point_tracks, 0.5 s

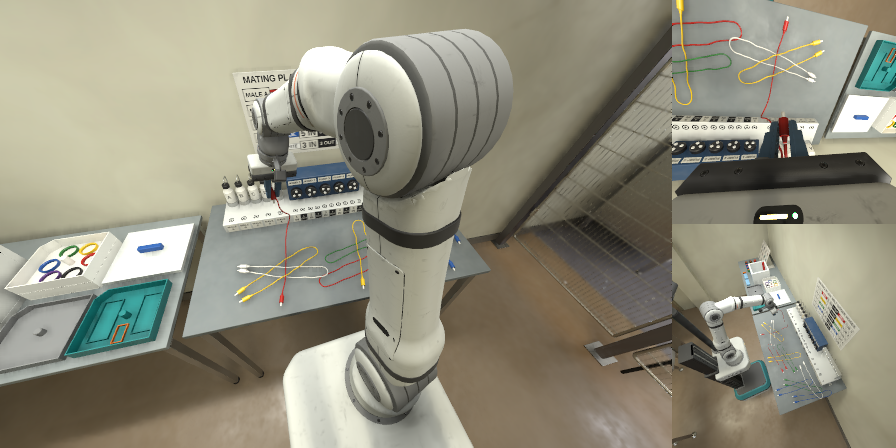R -179 -89 634, -23 57 79, -89 21 -41, 13. Base. Head -17 47. Camera 747, 0 -68 -73
0: (271.9, 157.5, 0.540)
1: (277.5, 190.7, 0.641)
2: (265.7, 192.5, 0.627)
base: (0.000, 0.000, 0.000)
head: (-0.299, 0.821)

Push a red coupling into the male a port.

0: (262.7, 98.1, 0.420)
1: (261.5, 133.8, 0.532)
2: (253.0, 134.9, 0.523)
head: (-0.298, 0.818)
